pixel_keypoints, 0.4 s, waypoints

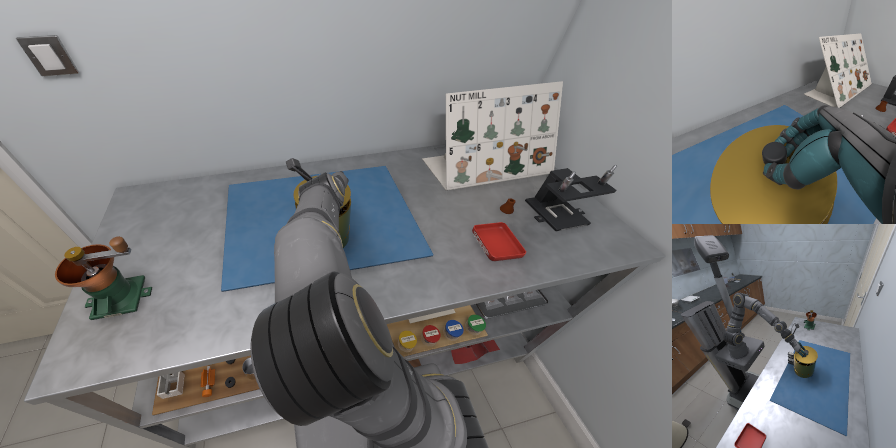R -32 -86 718, -44 12 89, 77 -46 44, 20, tips 13 23 104, 18 57 105, 4 55 104. Base. Head -13 46. Camera 648, 0 -69 -73

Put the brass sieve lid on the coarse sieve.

R510429503482452507490445498t502514496i499489497m500498499 B500500500
